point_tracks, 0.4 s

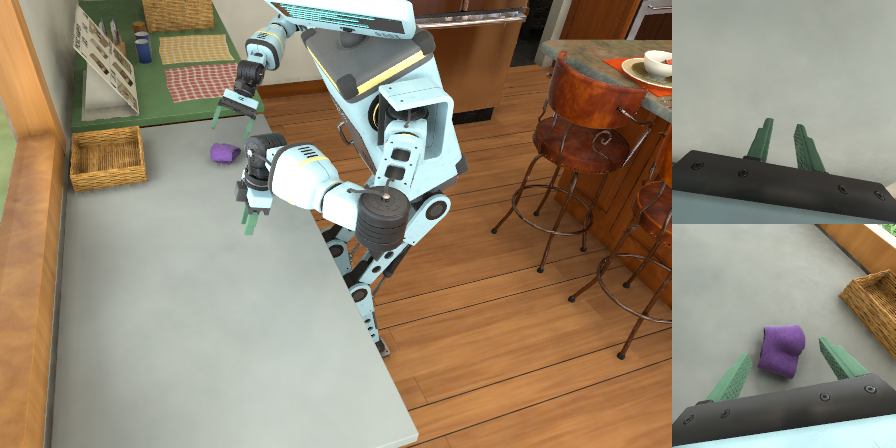R -342 -299 1635, -31 94 -11, -91 -33 -27, 94. L -210 2 1206, -30 77 56, 30 64 -71, 30. Base. Camera 1741, 5 -75 -65
0: (240.9, 95.9, 1.648)
1: (245.5, 136.6, 1.650)
2: (211.5, 123.3, 1.620)
10: (257.1, 182.5, 1.138)
11: (248.4, 230.5, 1.188)
12: (244.6, 217.0, 1.223)
base: (0.000, 0.000, 0.000)

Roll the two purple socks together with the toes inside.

0: (240.6, 97.9, 1.648)
1: (245.7, 137.7, 1.633)
2: (210.6, 126.2, 1.636)
10: (257.1, 182.5, 1.138)
11: (248.4, 230.5, 1.188)
12: (244.6, 217.1, 1.223)
